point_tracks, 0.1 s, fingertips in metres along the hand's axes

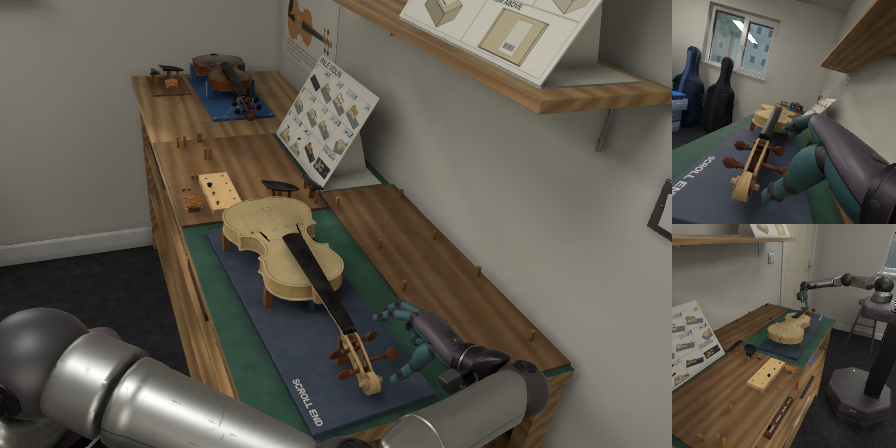R 89 205 979, -65 38 65, -20 -92 34, 90, tips 15 -7 124, 24 98 126, 6 98 125, -10 40 66, -21 39 59. Base. Camera 775, 8 -85 -52
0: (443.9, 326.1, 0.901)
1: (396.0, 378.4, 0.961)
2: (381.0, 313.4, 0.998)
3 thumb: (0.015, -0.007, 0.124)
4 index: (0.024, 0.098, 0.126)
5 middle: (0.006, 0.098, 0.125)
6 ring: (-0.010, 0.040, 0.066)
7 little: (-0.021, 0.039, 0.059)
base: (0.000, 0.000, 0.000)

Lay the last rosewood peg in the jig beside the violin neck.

0: (443.9, 311.7, 0.912)
1: (400.1, 366.8, 0.964)
2: (384.2, 316.6, 1.004)
3 thumb: (0.015, 0.005, 0.124)
4 index: (0.024, 0.087, 0.126)
5 middle: (0.006, 0.086, 0.125)
6 ring: (-0.010, 0.040, 0.065)
